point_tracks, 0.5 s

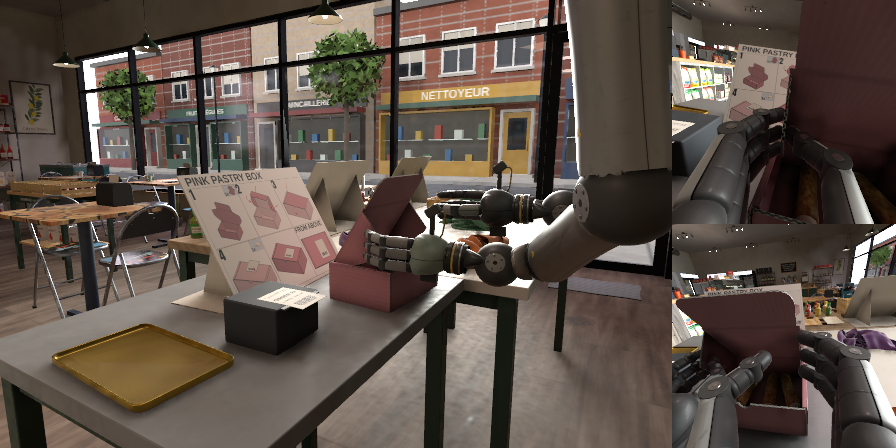R 231 -38 964, -88 -5 48, 48 -15 87, 31, tips 0 -24 144, 23 23 146, 0 25 146, -23 24 146. L 74 41 876, -89 -13 44, 46 -20 86, 0, tips 0 8 144, 23 -7 146, 0 -6 147, -23 -6 147. Base. Camera 1115, -1 -99 -17
0: (499.7, 207.4, 0.907)
1: (438.1, 207.0, 0.942)
2: (444.4, 204.3, 0.986)
3: (0.000, -0.024, 0.144)
4: (0.023, 0.023, 0.146)
5: (0.000, 0.025, 0.146)
6: (-0.023, 0.024, 0.146)
10: (432.3, 253.3, 0.822)
11: (374.3, 242.6, 0.884)
12: (370.4, 245.0, 0.867)
13: (0.000, 0.008, 0.144)
14: (0.023, -0.007, 0.146)
15: (0.000, -0.006, 0.147)
16: (-0.023, -0.006, 0.147)
base: (0.000, 0.000, 0.000)

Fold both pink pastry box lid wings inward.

0: (487.0, 147.3, 0.891)
1: (429.8, 164.8, 0.871)
2: (425.6, 160.2, 0.946)
3: (0.000, -0.039, 0.145)
4: (0.023, 0.037, 0.146)
5: (0.000, 0.037, 0.146)
6: (-0.023, 0.036, 0.146)
10: (432.4, 253.5, 0.822)
11: (374.4, 242.8, 0.884)
12: (370.5, 245.3, 0.867)
13: (0.000, -0.013, 0.133)
14: (0.023, 0.003, 0.142)
15: (0.000, 0.007, 0.140)
16: (-0.023, 0.007, 0.140)
